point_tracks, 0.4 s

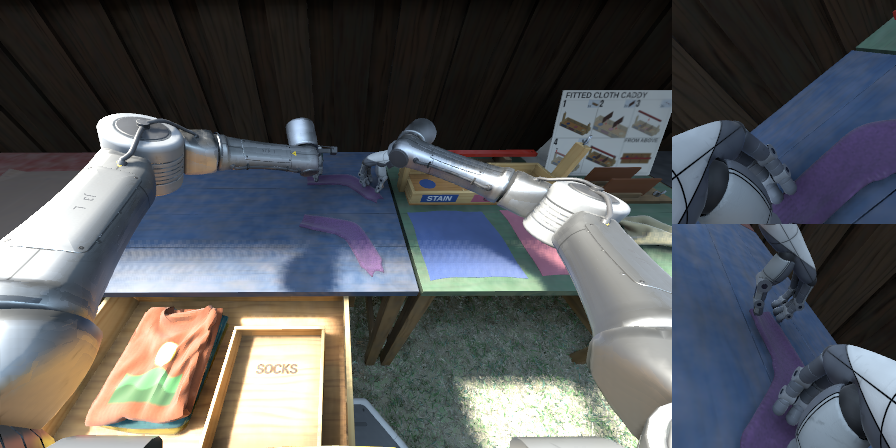R 121 -131 771, -1 69 72, -67 -54 51, 35, tips 14 25 135, 25 76 135, 6 76 135, -11 77 131. L -68 -183 825, 0 65 76, -6 76 -65, 27, tips 15 -29 134, 25 -72 135, 7 -72 135, -11 -73 132. Base. Head 0 45. Camera 1301, 0 -70 -71
0: (375.2, 153.0, 0.685)
1: (376.3, 188.7, 0.757)
2: (364.4, 181.5, 0.785)
3: (0.014, 0.025, 0.135)
4: (0.025, 0.076, 0.135)
5: (0.006, 0.076, 0.135)
6: (-0.011, 0.077, 0.131)
10: (314.1, 143.3, 0.734)
11: (315.7, 177.3, 0.809)
12: (317.1, 169.5, 0.840)
13: (0.015, -0.029, 0.134)
14: (0.025, -0.072, 0.135)
15: (0.007, -0.072, 0.135)
16: (-0.011, -0.073, 0.132)
base: (0.000, 0.000, 0.000)
head: (0.002, 0.786)

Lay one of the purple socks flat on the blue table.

0: (373.9, 159.5, 0.700)
1: (375.1, 193.9, 0.773)
2: (363.4, 186.7, 0.801)
3: (0.015, 0.025, 0.135)
10: (314.6, 149.4, 0.751)
11: (316.1, 181.9, 0.828)
12: (317.5, 173.9, 0.858)
head: (-0.001, 0.784)
